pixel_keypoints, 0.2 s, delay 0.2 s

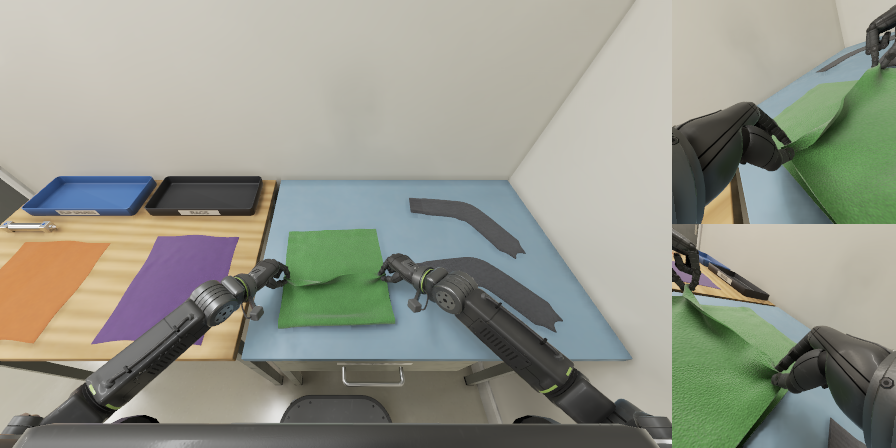R 127 139 661, -41 46 79, -39 -87 30, 0, tips 12 30 105, 15 43 106, 6 38 52, -8 36 47, -18 35 42. L -136 149 651, 40 43 81, -31 89 -32, 0, tips 12 -33 103, 14 -46 104, 5 -38 53, -9 -36 47, -18 -35 43. Base. Head 0 50. Camera 834, 0 -64 -77

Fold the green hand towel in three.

R561551545544584538540570547t503518493i503484493m500500500r500500500l500500500 L432559549450589542453579546t502491497i502510496m500500500r500500500l500500500 B500500500
